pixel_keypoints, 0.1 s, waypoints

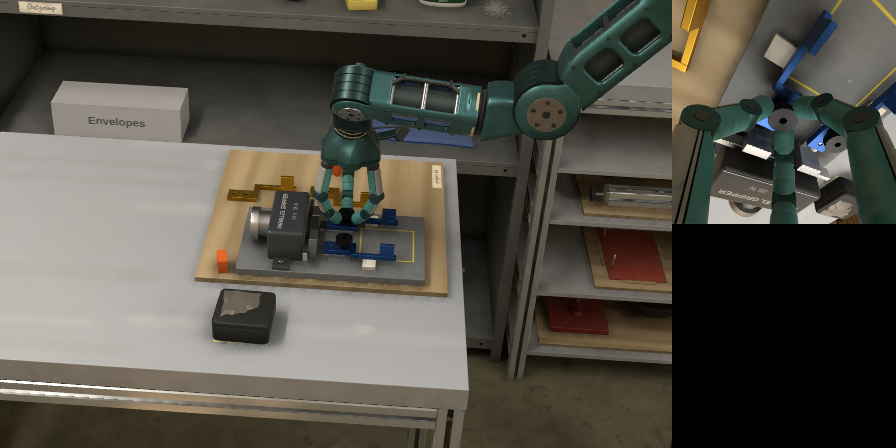R 18 -19 1752, -4 87 50, 0 50 -87, 20, tips 0 -19 152, 15 9 152, -16 9 152. Base. Camera 1925, 3 -83 -56

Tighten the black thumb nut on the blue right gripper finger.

R517376500514474496506484504t500509496i489493494m512493494 B500500500
